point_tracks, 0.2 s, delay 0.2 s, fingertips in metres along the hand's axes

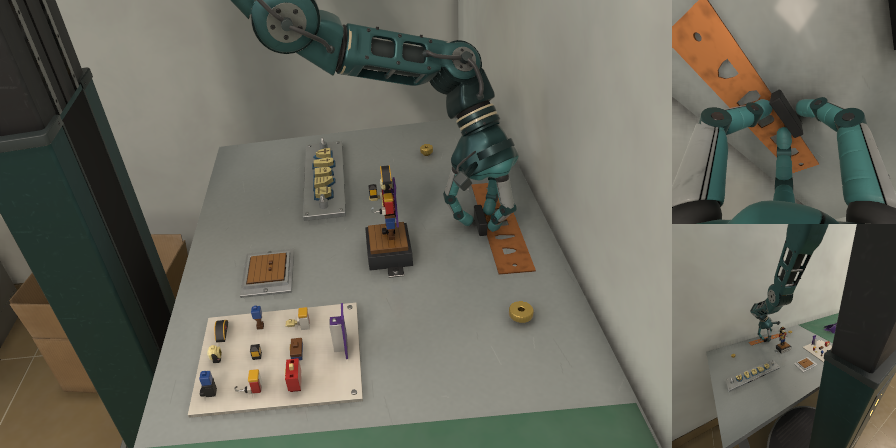R 240 -14 1002, 13 80 58, -49 -46 74, 32, tips 0 -24 153, 21 12 153, -21 12 153. Base. Camera 622, -12 -80 -58
0: (483.5, 149.7, 0.932)
1: (493.3, 221.6, 0.982)
2: (472.0, 207.2, 1.021)
3 thumb: (0.000, -0.024, 0.153)
4 index: (0.021, 0.012, 0.153)
5 middle: (-0.021, 0.012, 0.153)
base: (0.000, 0.000, 0.000)

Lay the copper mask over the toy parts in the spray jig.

0: (483.5, 149.8, 0.932)
1: (489.7, 219.3, 0.988)
2: (475.3, 209.4, 1.015)
3 thumb: (0.000, -0.014, 0.153)
4 index: (0.013, 0.007, 0.153)
5 middle: (-0.014, 0.008, 0.153)
